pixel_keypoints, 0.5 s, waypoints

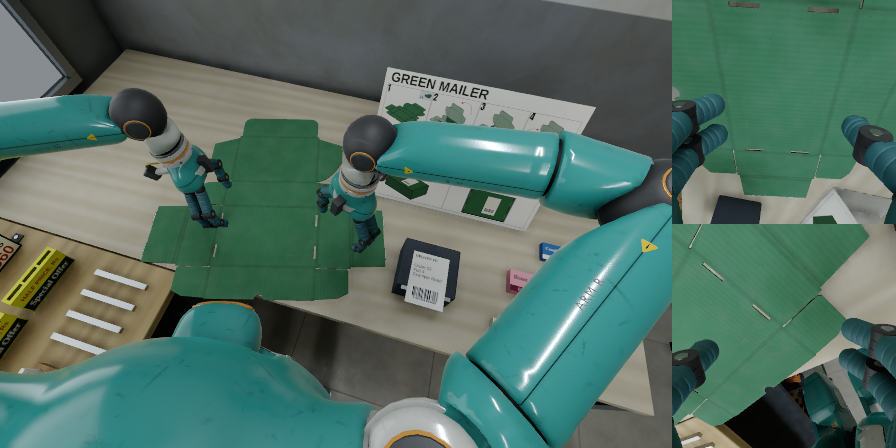R 13 3 618, -14 46 88, 69 68 -25, 84, tips 0 -54 146, 12 46 146, -12 46 146. L -237 -46 660, 20 48 86, 1 -88 48, 80, tips 0 49 146, 12 -48 147, -12 -48 147. Base. Camera 706, 1 -47 -88

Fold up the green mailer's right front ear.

R522517572496546540526560581t500516491i500476485m500476485 L395454623427469600421528601t500500500i500500500m500500500 B500500500
